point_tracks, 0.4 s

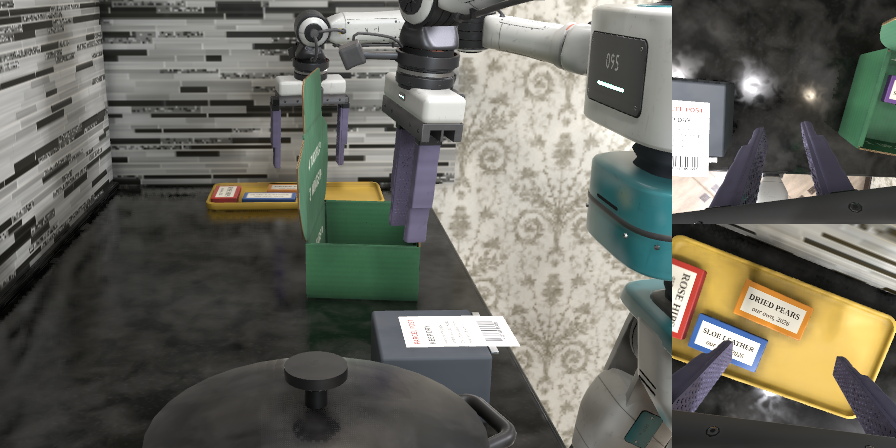R -55 -129 1608, -4 90 43, 97 -7 23, 116. L 84 -1 949, -8 92 37, -27 -38 88, 40. Base. Camera 1291, 0 -96 -28
0: (309.0, 100.0, 1.556)
1: (273.8, 160.0, 1.592)
2: (340.7, 156.4, 1.624)
10: (418.3, 123.2, 0.905)
11: (397.7, 212.7, 0.976)
12: (415.7, 232.1, 0.923)
base: (0.000, 0.000, 0.000)

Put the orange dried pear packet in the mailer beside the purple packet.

0: (291.5, 109.1, 1.605)
1: (259.5, 164.7, 1.659)
2: (325.8, 165.1, 1.659)
10: (418.3, 123.3, 0.904)
11: (397.8, 212.8, 0.976)
12: (415.8, 232.2, 0.923)
